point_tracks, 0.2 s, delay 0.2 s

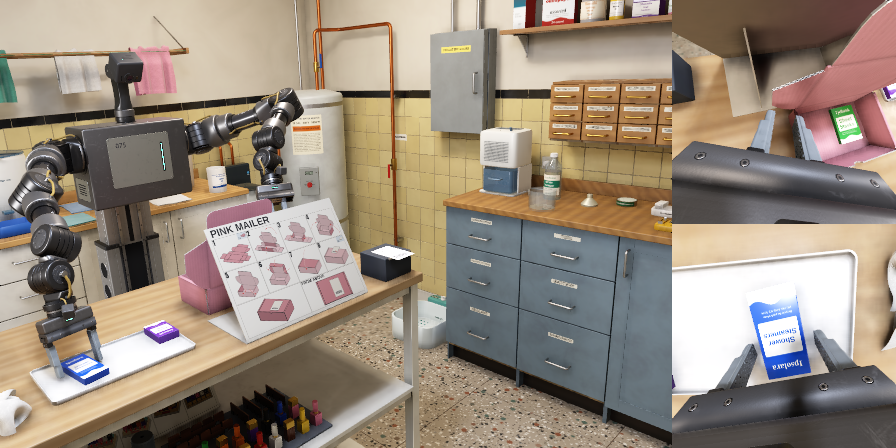R -586 319 1261, 25 96 11, -62 25 -74, 80. L -168 -6 1678, 23 91 -35, -95 13 -28, 26. Base. Camera 643, -5 -96 -28
0: (62.2, 313.0, 1.248)
1: (98.8, 353.4, 1.298)
2: (56.4, 372.4, 1.223)
10: (272.3, 186.2, 1.720)
11: (272.3, 222.2, 1.671)
12: (287.2, 220.2, 1.684)
base: (0.000, 0.000, 0.000)

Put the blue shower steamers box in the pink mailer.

0: (62.1, 313.1, 1.248)
1: (90.6, 357.2, 1.283)
2: (65.1, 368.6, 1.238)
10: (272.3, 186.1, 1.720)
11: (272.3, 222.1, 1.671)
12: (287.2, 220.1, 1.684)
